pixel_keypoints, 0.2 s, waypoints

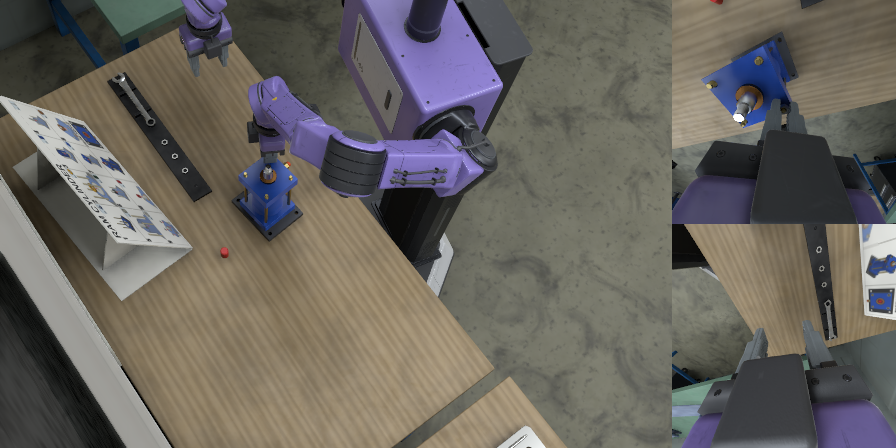R -268 -338 1694, -8 41 91, -89 38 -25, 52. L -142 -150 1718, -9 41 91, -15 -91 39, 12. Base. Camera 1688, 9 -41 -91

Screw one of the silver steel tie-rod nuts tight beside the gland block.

R369206500 L434351500435389498431400501 B500500500
